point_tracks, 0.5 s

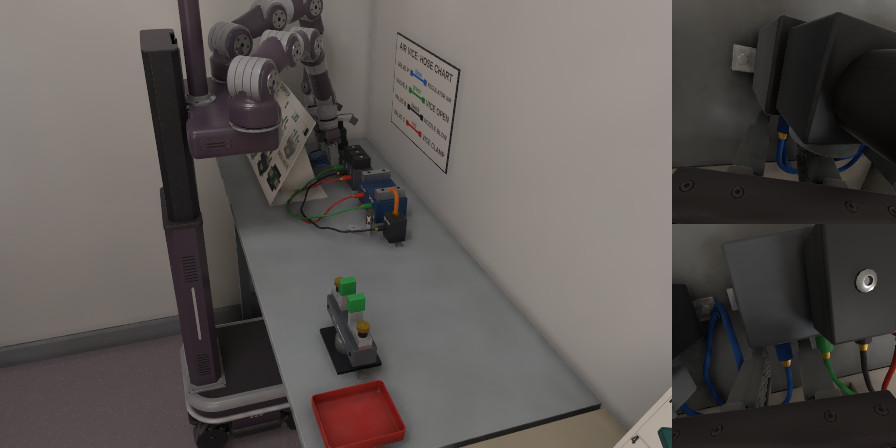R -9 -220 1965, 12 88 46, 30 41 -86, 30. L -47 -279 2059, 17 94 30, 29 24 -93, 30. Base. Camera 897, 2 -85 -53
0: (327.9, 126.5, 1.910)
1: (330.3, 157.4, 1.987)
2: (334.6, 161.9, 1.943)
10: (316.2, 113.6, 2.023)
11: (323.9, 147.3, 2.035)
12: (320.2, 145.7, 2.082)
base: (0.000, 0.000, 0.000)

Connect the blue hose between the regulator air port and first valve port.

0: (323.0, 108.9, 1.872)
1: (325.6, 141.1, 1.949)
2: (329.8, 145.3, 1.906)
10: (311.1, 96.6, 1.988)
11: (318.9, 131.0, 2.001)
12: (315.3, 129.7, 2.047)
